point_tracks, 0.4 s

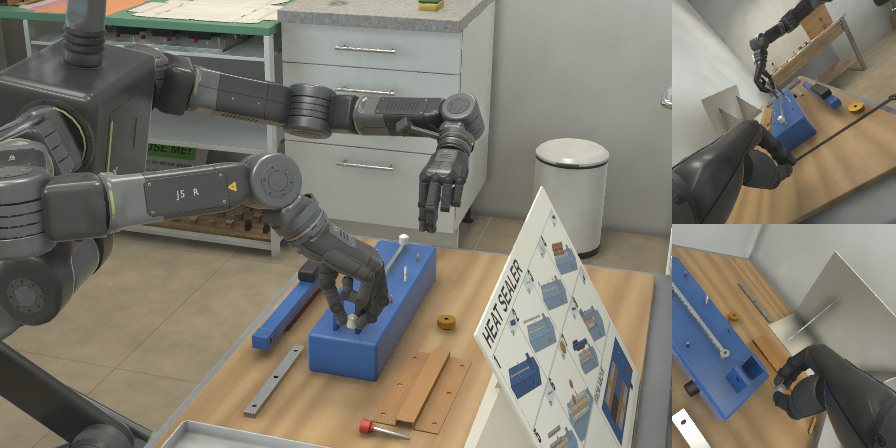R 21 120 1347, 1 92 39, 100 -1 1, 7, tips 15 34 124, 23 55 125, 6 57 125, -10 42 57, -22 40 52. L 159 1 1760, -12 99 3, 31 1 95, 0, tips 13 -42 124, 24 -48 125, 6 -53 124, -10 -42 60, -22 -41 54. Base. Camera 753, -1 -92 -39
0: (351.1, 230.2, 1.301)
1: (341.1, 314.5, 1.347)
2: (361.6, 314.2, 1.347)
3: (0.015, 0.034, 0.124)
4: (0.023, 0.055, 0.125)
5: (0.006, 0.057, 0.125)
6: (-0.010, 0.042, 0.057)
7: (-0.022, 0.040, 0.052)
10: (436.2, 154.1, 1.756)
11: (428.9, 223.9, 1.770)
12: (426.3, 223.8, 1.751)
13: (0.013, -0.042, 0.124)
14: (0.024, -0.048, 0.125)
15: (0.006, -0.053, 0.124)
16: (-0.010, -0.042, 0.060)
17: (-0.022, -0.041, 0.054)
base: (0.000, 0.000, 0.000)

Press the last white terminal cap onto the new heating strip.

0: (353.3, 201.8, 1.309)
1: (345.7, 286.5, 1.356)
2: (360.9, 286.3, 1.356)
3: (0.016, 0.047, 0.120)
4: (0.022, 0.051, 0.124)
5: (0.006, 0.052, 0.123)
6: (-0.010, 0.043, 0.056)
7: (-0.022, 0.041, 0.051)
10: (436.1, 154.2, 1.756)
11: (428.8, 223.9, 1.770)
12: (426.2, 223.9, 1.751)
13: (0.015, -0.045, 0.123)
14: (0.024, -0.049, 0.125)
15: (0.006, -0.052, 0.124)
16: (-0.010, -0.041, 0.059)
17: (-0.021, -0.041, 0.054)
